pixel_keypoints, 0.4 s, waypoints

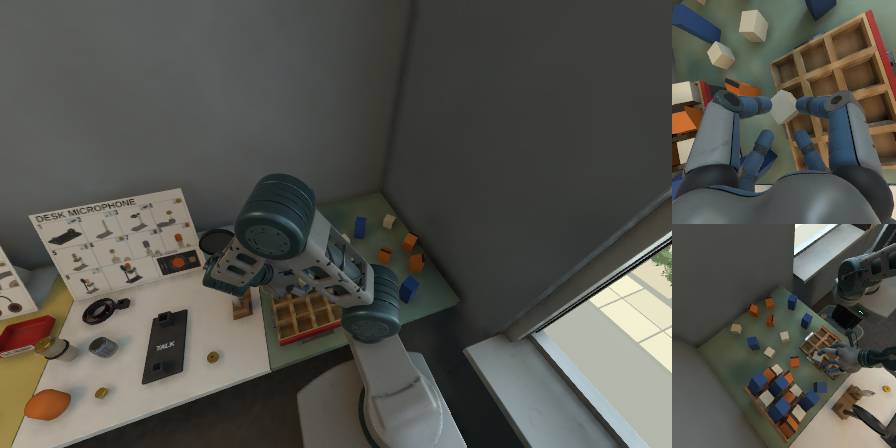R -118 178 787, 43 29 86, -61 79 3, 50, tips 0 -35 158, 34 0 157, 0 34 158, -35 0 158. Base. Camera 780, 0 -70 -72

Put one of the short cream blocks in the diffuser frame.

R444578538475570532459598532t500499500i500500500m500500500r500500500 B500500500
